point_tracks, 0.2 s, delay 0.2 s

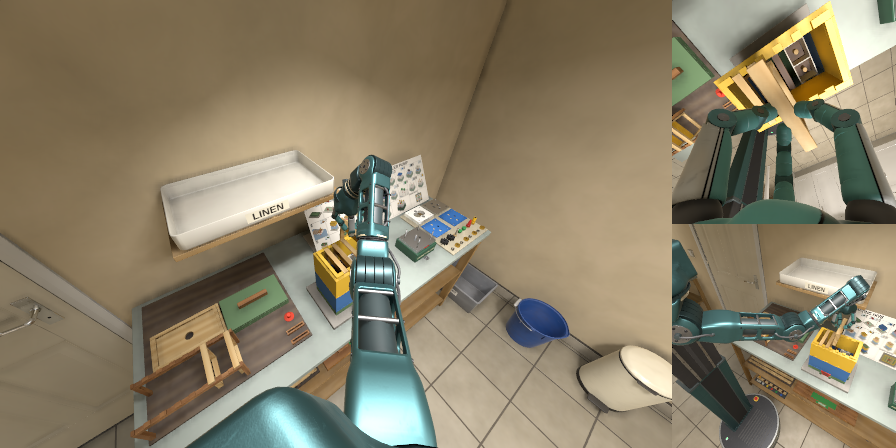R 46 16 741, 5 72 69, 90 26 -34, 20, tips 0 -17 151, 19 11 152, -14 8 151. Base. Head 55 42. Camera 1741, 0 -74 -67
0: (348.4, 199.1, 0.657)
1: (343.3, 226.1, 0.748)
2: (354.5, 229.4, 0.734)
3: (0.000, -0.017, 0.151)
4: (0.019, 0.011, 0.152)
5: (-0.014, 0.008, 0.151)
base: (0.000, 0.000, 0.000)
head: (0.960, 0.732)

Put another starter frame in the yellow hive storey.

0: (350.2, 201.5, 0.664)
1: (347.3, 228.4, 0.753)
2: (354.3, 230.5, 0.744)
3: (0.000, -0.013, 0.149)
4: (0.007, 0.004, 0.147)
5: (-0.008, 0.005, 0.148)
